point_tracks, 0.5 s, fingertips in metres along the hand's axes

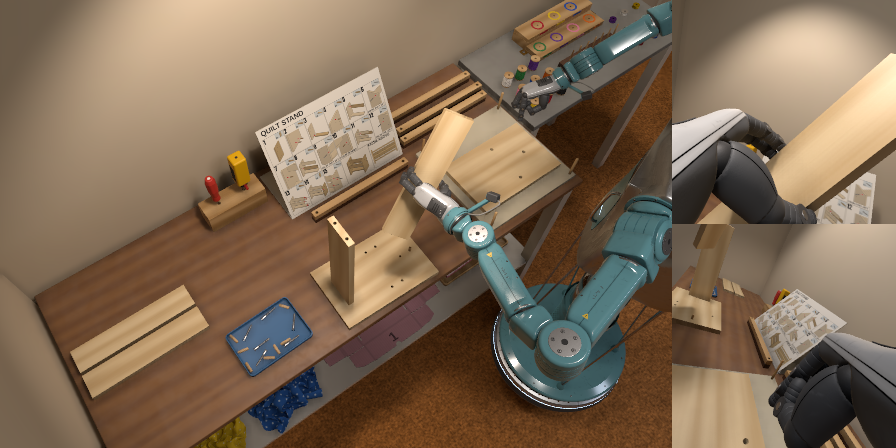R 540 -312 1783, -26 70 66, -96 -16 -21, 0, tips 21 44 80, 17 48 124, 6 44 74. L 211 -108 1436, -1 -52 85, 94 29 19, 64, tips 13 -7 124, 21 -85 125, 5 -86 126. Base. Camera 2397, -2 -51 -86
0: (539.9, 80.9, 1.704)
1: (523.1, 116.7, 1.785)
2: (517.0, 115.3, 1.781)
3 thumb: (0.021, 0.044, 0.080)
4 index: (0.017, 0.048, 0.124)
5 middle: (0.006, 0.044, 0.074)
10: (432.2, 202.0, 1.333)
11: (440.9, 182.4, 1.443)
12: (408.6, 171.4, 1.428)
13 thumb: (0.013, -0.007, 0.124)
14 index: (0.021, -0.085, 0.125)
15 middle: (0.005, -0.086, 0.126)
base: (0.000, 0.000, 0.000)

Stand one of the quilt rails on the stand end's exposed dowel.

0: (540.0, 80.9, 1.704)
1: (523.2, 116.7, 1.786)
2: (517.1, 115.4, 1.781)
3 thumb: (0.021, 0.045, 0.081)
4 index: (0.017, 0.047, 0.124)
5 middle: (0.006, 0.043, 0.075)
10: (436.9, 226.1, 1.403)
11: (432.1, 191.3, 1.495)
12: (406.2, 192.6, 1.476)
13 thumb: (0.019, -0.048, 0.116)
14 index: (0.021, -0.059, 0.121)
15 middle: (0.005, -0.072, 0.123)
